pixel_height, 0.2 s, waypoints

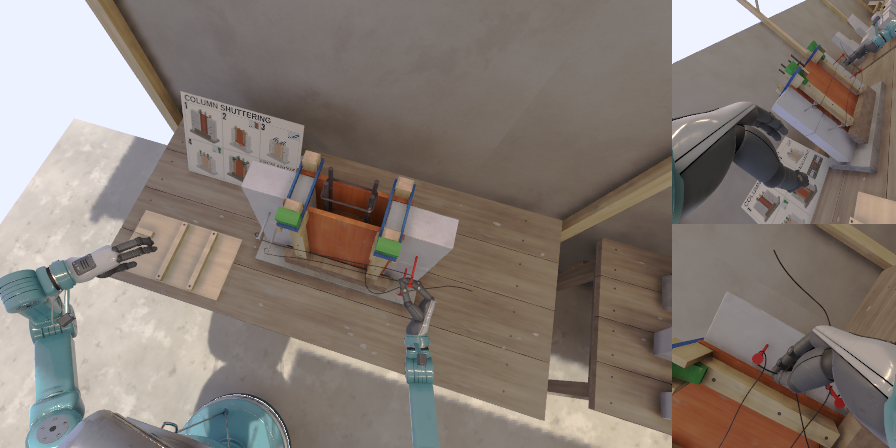R 196 923 191, -61 -25 75, 76 6 64, 0, tips 14 45 123, 22 51 125, 4 49 124. L -448 840 235, 41 82 40, -74 56 -37, 66, tips 15 -6 125, 21 -87 126, 4 -87 126. Base. Camera 1203, 2 93 36, 100 -2 0

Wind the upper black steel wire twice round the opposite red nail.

R405282278499500489501t503511495i498491496m500498499 L139255363499499500501t500501500i500500500m500500500 B500500500
